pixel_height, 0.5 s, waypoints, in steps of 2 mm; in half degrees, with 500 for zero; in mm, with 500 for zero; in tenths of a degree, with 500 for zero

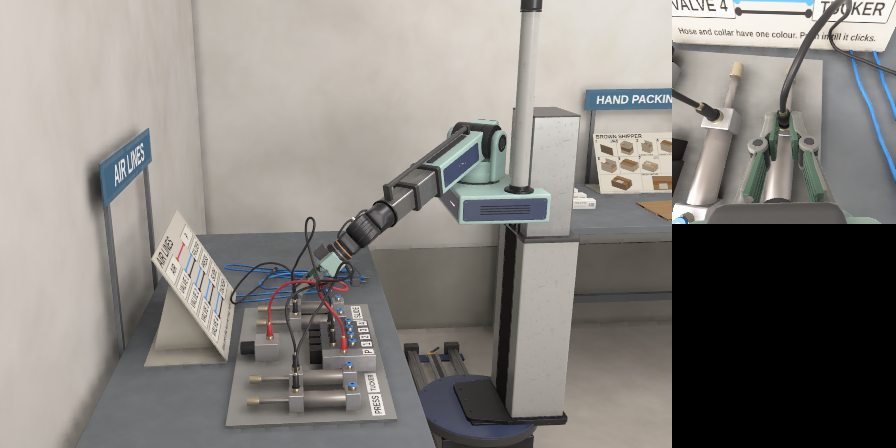R -102 689 1727, -74 65 -15, -20 0 98, 12. Base. Camera 1591, 0 28 96, 100 1 0

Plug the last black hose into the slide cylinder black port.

R299293442500500499489 B500500500
